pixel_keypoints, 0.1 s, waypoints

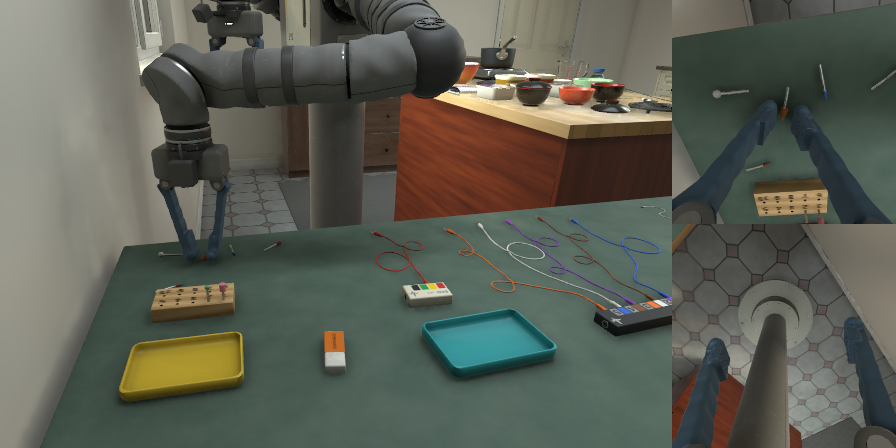R -195 -256 933, 0 92 39, -96 -11 25, 124. L -209 38 714, 0 92 39, 100 3 -5, 17. Camera 336, 1 -92 -39

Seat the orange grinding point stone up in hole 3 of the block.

L359434506379543504356542504
